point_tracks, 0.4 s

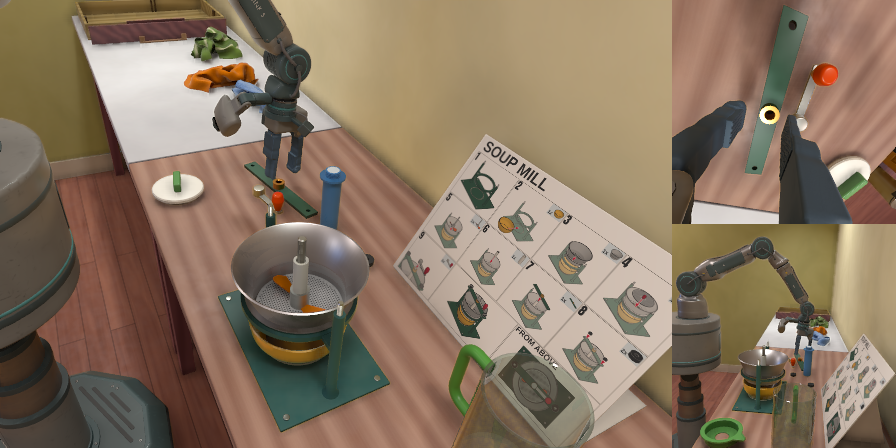R -144 -119 1105, -18 84 52, -76 22 -62, 47. Camera 1413, 8 -80 -60
0: (278.2, 120.6, 1.043)
1: (283.8, 168.4, 1.126)
2: (259.0, 172.8, 1.085)

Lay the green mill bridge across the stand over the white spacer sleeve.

0: (279.0, 135.2, 1.065)
1: (284.5, 181.0, 1.148)
2: (260.2, 185.9, 1.106)
